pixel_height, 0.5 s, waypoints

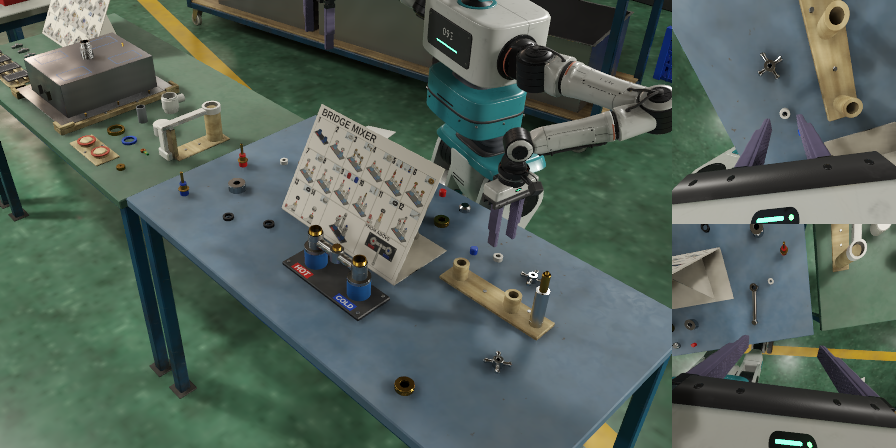R -50 828 1965, 0 100 0, -42 0 91, 128. L 399 1097 1386, 0 100 0, -85 0 -53, 48. Base. Camera 1168, 0 61 79, 100 0 0

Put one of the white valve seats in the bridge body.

R318035340 L498251025500500500500 B500500500
